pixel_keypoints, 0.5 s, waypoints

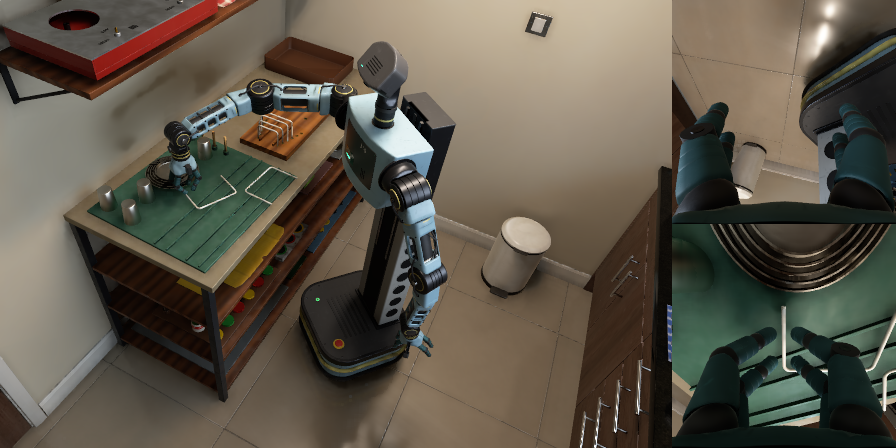R -523 -132 1751, -9 69 72, 77 -41 49, 14, tips 19 -15 131, 19 15 131, -19 15 131, -19 -15 131. L 296 467 1931, 17 55 82, -93 -18 32, 112, tips 19 66 131, 19 -66 131, -19 -66 131, -19 66 131. Base. Camera 2128, 10 -69 -72

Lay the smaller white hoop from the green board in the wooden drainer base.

R348416518346458515358452518t500499500i500501500m500500500r500499500 L574662500 B500500500
